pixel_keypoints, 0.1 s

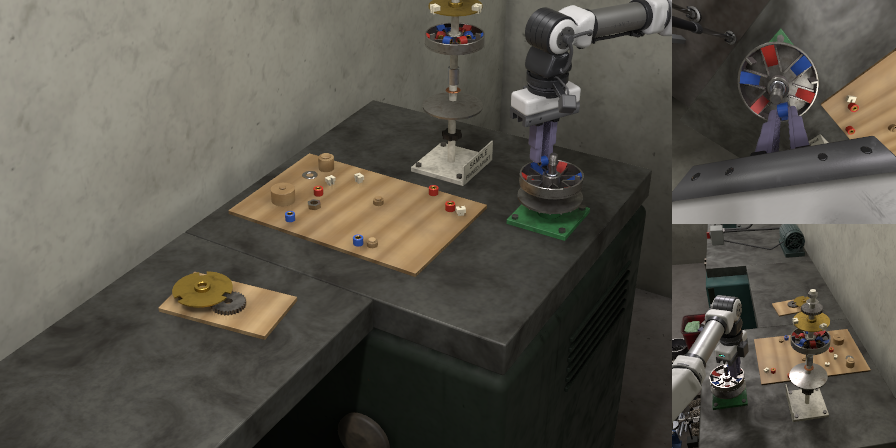R 355 -123 1856, 3 85 53, -89 26 -36, 13. Base. Camera 1856, -3 -85 -52

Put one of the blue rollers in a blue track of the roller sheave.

R708303501710394501697399502
